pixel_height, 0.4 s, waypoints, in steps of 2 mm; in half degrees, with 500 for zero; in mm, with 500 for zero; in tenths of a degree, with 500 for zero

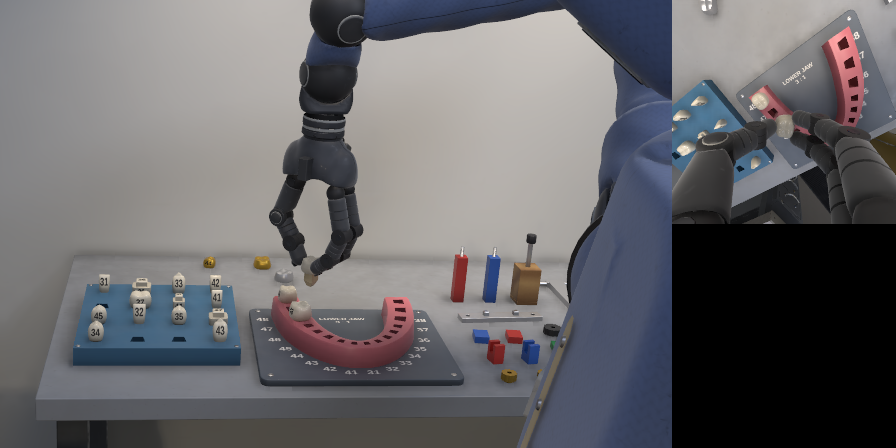R -2 492 1427, -3 100 1, 87 3 -49, 17, tips 0 -21 177, 15 19 178, -15 19 178. Base. Camera 1420, 2 30 95, 100 -7 0

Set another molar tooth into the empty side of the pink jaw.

R388249463502447498485t500508498i500496499m500493498 B500500500
